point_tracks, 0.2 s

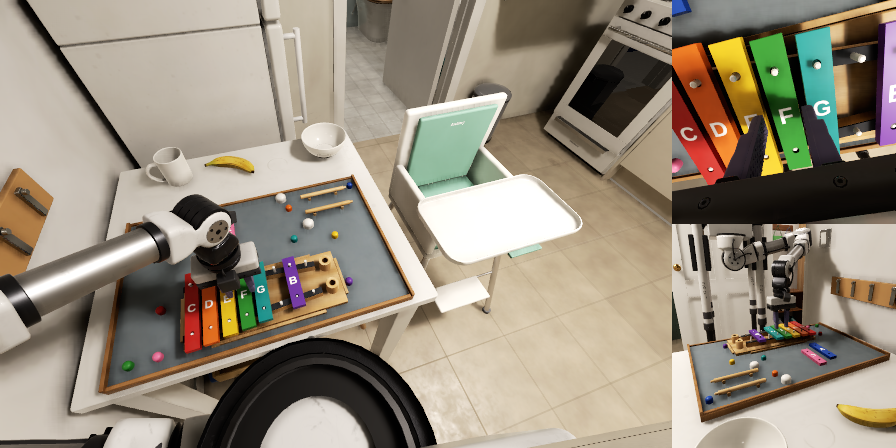R -200 135 607, 0 62 78, 95 -24 19, 35. Base. Camera 645, 0 -62 -79
0: (221.9, 257.1, 0.513)
1: (225.9, 291.3, 0.602)
2: (252.5, 283.9, 0.613)
base: (0.000, 0.000, 0.000)

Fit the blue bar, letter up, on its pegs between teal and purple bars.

0: (211.4, 242.9, 0.521)
1: (214.8, 279.2, 0.609)
2: (245.1, 271.2, 0.621)
